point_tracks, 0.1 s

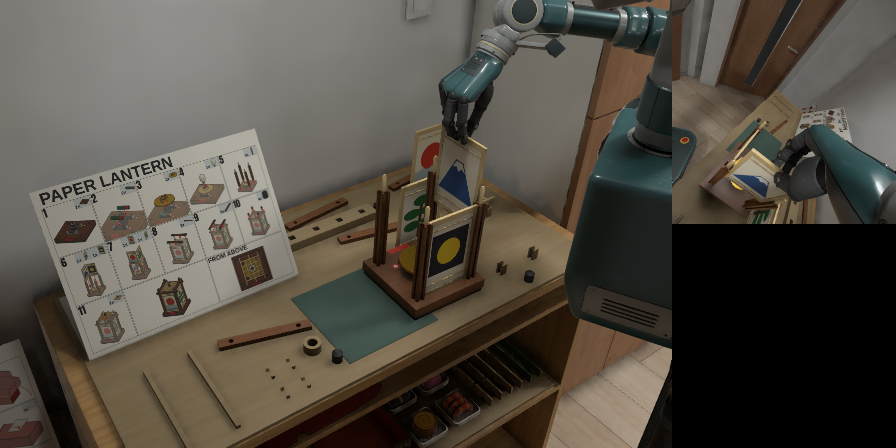R 225 -158 1193, -5 83 56, -79 31 -53, 1, tips 14 37 124, 24 54 125, 5 52 125, -10 43 56, -22 42 50. Base. Camera 881, 0 -82 -58
0: (474.0, 68.5, 1.127)
1: (466.8, 132.2, 1.199)
2: (458.7, 135.0, 1.188)
3: (0.014, 0.037, 0.124)
4: (0.024, 0.054, 0.125)
5: (0.005, 0.052, 0.125)
6: (-0.010, 0.043, 0.056)
7: (-0.022, 0.042, 0.050)
base: (0.000, 0.000, 0.000)

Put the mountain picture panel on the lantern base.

0: (473.2, 76.3, 1.134)
1: (465.9, 139.2, 1.206)
2: (458.1, 141.9, 1.195)
3: (0.014, 0.048, 0.120)
4: (0.023, 0.049, 0.124)
5: (0.005, 0.044, 0.121)
7: (-0.021, 0.041, 0.051)
